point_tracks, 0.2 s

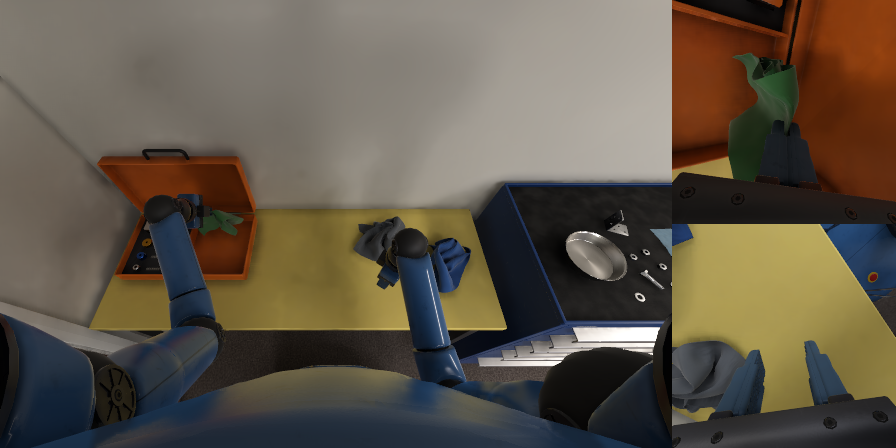R 148 157 820, -8 50 87, -54 71 -45, 44. L -410 -39 882, 0 -3 100, 0 -100 -3, 3. Base. Head 0 57. Camera 887, 0 -54 -84
0: (396.3, 260.8, 0.716)
1: (390.2, 267.7, 0.834)
2: (380.3, 284.9, 0.805)
10: (185.2, 210.2, 0.762)
11: (205.4, 207.0, 0.881)
12: (205.5, 214.4, 0.882)
base: (0.000, 0.000, 0.000)
head: (0.000, 1.001)

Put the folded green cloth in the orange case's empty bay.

0: (396.4, 260.9, 0.716)
1: (390.2, 267.8, 0.834)
2: (380.3, 285.0, 0.805)
10: (187.1, 217.2, 0.772)
11: (206.8, 213.6, 0.891)
12: (206.9, 219.9, 0.892)
